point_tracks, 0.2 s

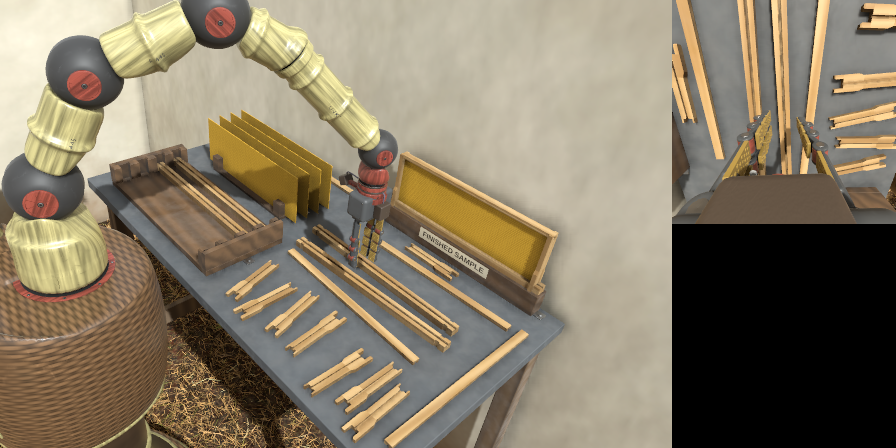R 60 72 1297, -9 81 57, -71 35 -61, 41. Base. Camera 895, 8 -81 -58
0: (367.1, 211.4, 1.228)
1: (369.4, 248.9, 1.316)
2: (351.4, 258.9, 1.279)
base: (0.000, 0.000, 0.000)

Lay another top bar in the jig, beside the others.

0: (373.4, 231.3, 1.236)
1: (375.6, 267.3, 1.324)
2: (357.9, 277.9, 1.287)
